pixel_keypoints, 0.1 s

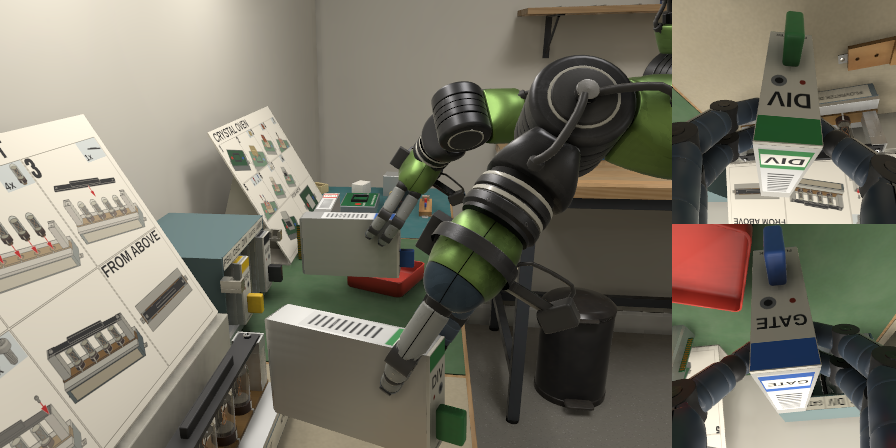R 72 9 940, -50 79 34, -17 30 -94, 28, tips 0 -22 144, 12 23 146, -12 23 147. L 59 118 488, -37 79 49, -49 28 -82, 28, tips 0 24 145, 12 -22 146, -12 -22 146. Base. Camera 1286, -2 -95 -31

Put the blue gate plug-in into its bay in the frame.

R562436479522522472520532485t500534482i500472488m500471487 L636545499560720513575691487t500466484i500528488m500531484 B500500500
